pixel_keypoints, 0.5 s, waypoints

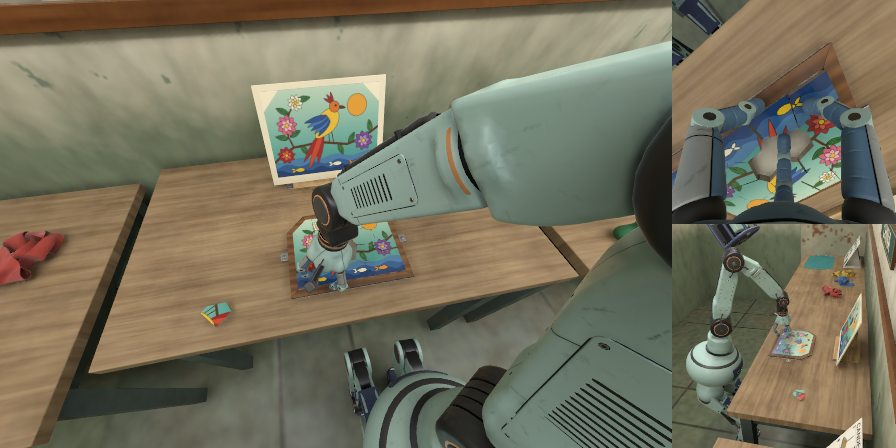R -27 122 563, -14 62 77, -60 -68 43, 50, tips 0 -33 146, 28 16 146, -29 17 146. Base. Head -10 55. Camera 561, 0 -57 -82

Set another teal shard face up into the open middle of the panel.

R501523480504584480484545490t500493500i506504500m495503500 E500500
